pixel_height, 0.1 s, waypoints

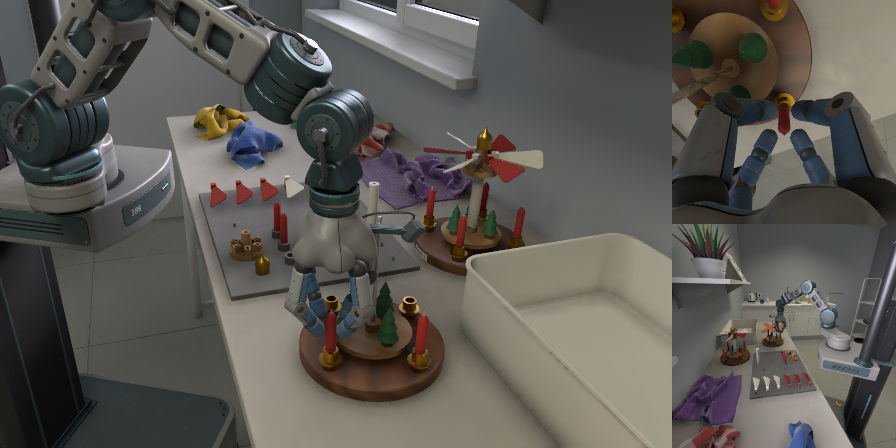R 6 458 630, 1 100 0, -77 0 -64, 30, tips 0 -25 157, 25 0 157, 0 24 158, -24 0 157. Base. Camera 563, 1 45 89, 100 -3 0

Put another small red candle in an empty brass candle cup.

R331302127500500500501t500500500i500500500m500500500r500500500 B500500500
